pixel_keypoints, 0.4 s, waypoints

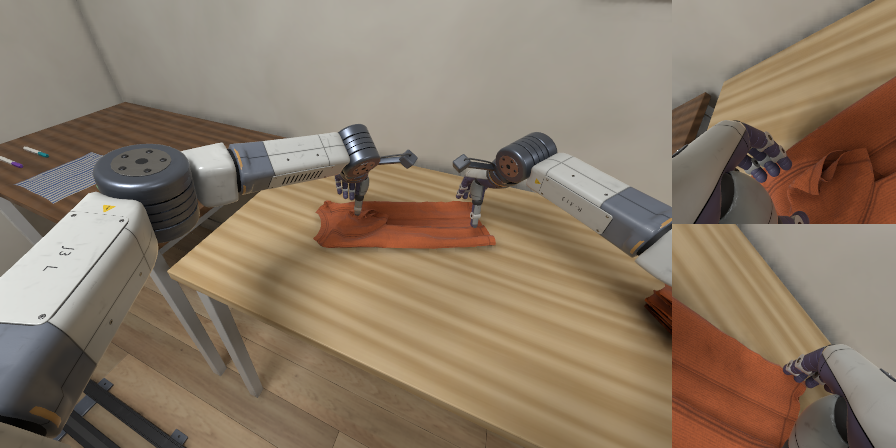R 329 -41 731, -1 75 66, 6 -66 75, 96, tips 15 -10 124, 21 103 125, 4 104 126, -13 104 122, -28 101 104. L 52 -52 728, 0 75 66, -1 66 -75, 44, tips 15 -18 124, 21 -76 126, 4 -78 125, -12 -78 122, -28 -79 109. Base. Camera 512, 0 -75 -66

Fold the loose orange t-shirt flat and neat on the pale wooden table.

R640423520631506519619463517t500499500i500501500m500501500r500500500l500502499 L524420516521490523520473503t501483497i500511498m500507499r500505500l500504500 B500500500
